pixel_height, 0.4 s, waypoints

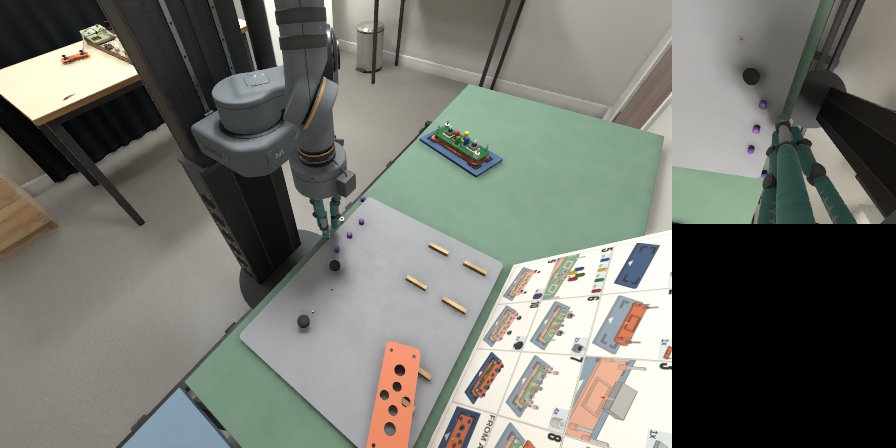R -48 530 419, 1 100 0, -92 1 -38, 20. Base. Camera 572, -4 78 62, 100 5 0

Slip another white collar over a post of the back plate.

R326230021500500500500 B500500500
